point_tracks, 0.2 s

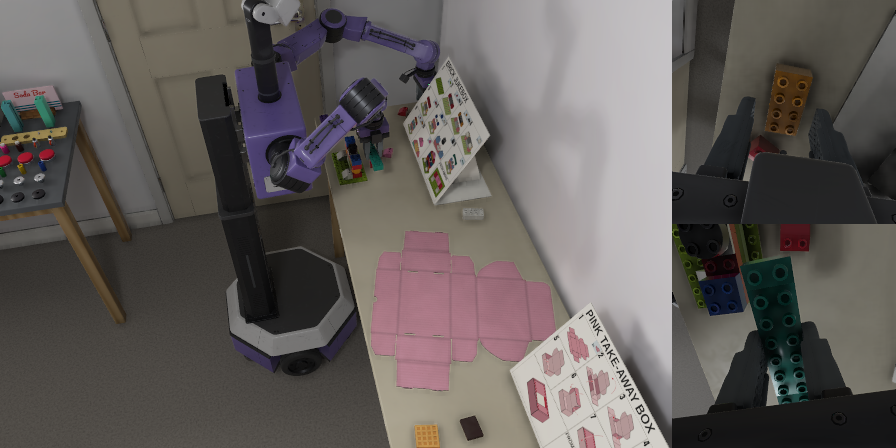R 119 -228 2024, 5 67 74, 97 -22 13, 30. L 321 -452 2313, 5 67 74, 29 70 -65, 48. Base. Camera 1479, -5 -67 -74
0: (371.6, 122.8, 1.935)
1: (364.5, 153.7, 2.021)
2: (379.5, 150.5, 2.027)
10: (423.9, 72.6, 2.224)
11: (425.6, 105.6, 2.291)
12: (418.6, 94.9, 2.336)
base: (0.000, 0.000, 0.000)

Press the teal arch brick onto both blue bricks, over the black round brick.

0: (356.1, 111.4, 1.966)
1: (351.1, 141.8, 2.054)
2: (363.2, 139.6, 2.058)
10: (423.9, 72.6, 2.225)
11: (425.6, 105.5, 2.292)
12: (418.6, 94.9, 2.336)
